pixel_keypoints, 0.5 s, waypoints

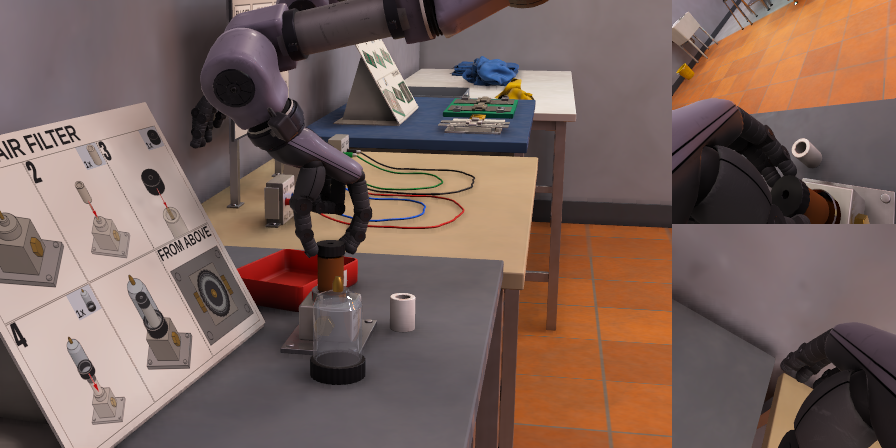R -151 -123 1578, 0 97 23, -94 -8 33, 96, tips 15 -12 123, 26 105 124, 5 106 125, -16 106 122, -40 102 103. L -7 21 1213, -1 97 23, -87 10 -48, 32, tips 15 -23 124, 23 -70 125, 5 -70 125, -11 -40 66, -27 -38 59. Base. Camera 410, 0 -97 -23

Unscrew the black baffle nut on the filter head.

R396254500434378500363372500t500500500 L494370501481527505506523496t501486497i499510498m500509498r500500499l500500499 B500500500
